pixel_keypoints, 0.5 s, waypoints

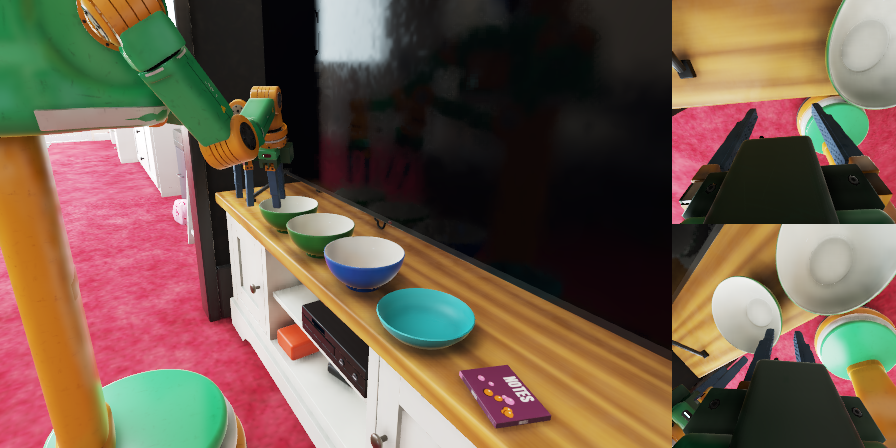R -130 -59 937, 3 81 59, -16 58 -80, 28. L -247 -71 1106, -1 94 34, 51 30 -81, 80. Camera 372, 1 -94 -34

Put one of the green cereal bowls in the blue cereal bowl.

R439419538448477536443494538 L405393500
